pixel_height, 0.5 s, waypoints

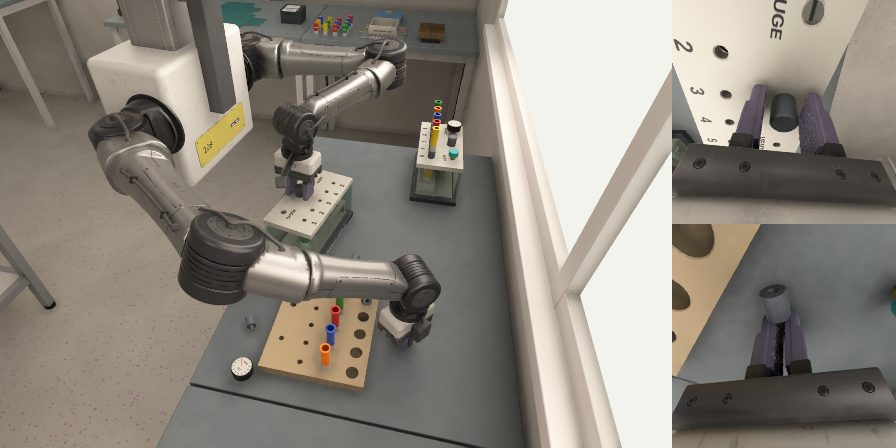R 135 725 462, 0 100 0, 79 0 61, 7. L -82 601 784, 0 100 0, -91 0 42, 34. Base. Camera 739, 0 67 74, 100 -1 0

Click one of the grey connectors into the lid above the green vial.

R394317052508503503493 L300178175499498500500 B500500500
